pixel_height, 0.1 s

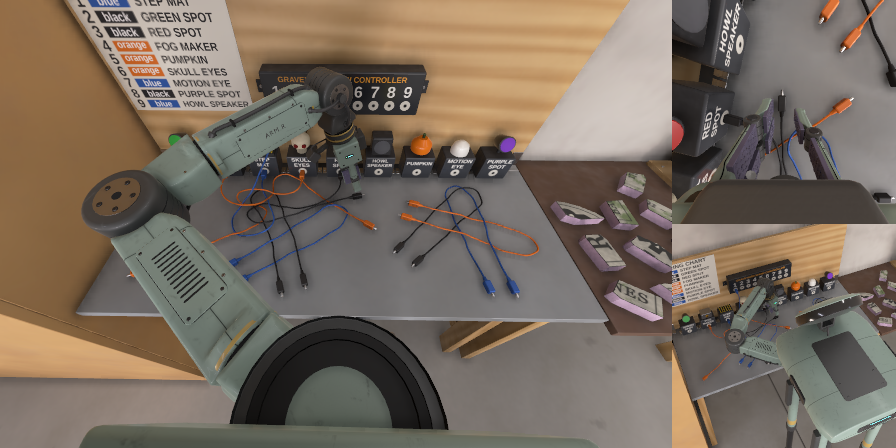R 47 471 494, 25 97 7, 28 0 -96, 26. Base. Head 1 53. Camera 542, 0 80 60, 100 0 0

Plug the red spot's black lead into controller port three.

R353181066500500500500
